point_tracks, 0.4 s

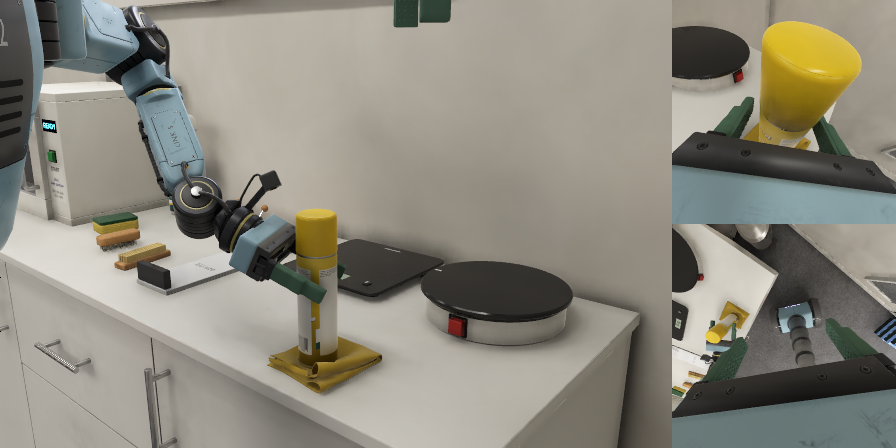R 65 -167 490, 1 96 27, 6 27 -96, 110. L -13 77 856, 87 48 -14, -30 28 -91, 80. Camera 432, -1 -96 -27
0: (421.9, -165.9, 0.457)
1: (404.1, 12.4, 0.552)
2: (435.6, 2.8, 0.428)
10: (250.7, 237.1, 0.873)
11: (313.2, 293.4, 0.810)
12: (336.5, 266.9, 0.902)

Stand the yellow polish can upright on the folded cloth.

10: (240.6, 233.5, 0.876)
11: (300.6, 290.8, 0.807)
12: (327.7, 262.0, 0.911)
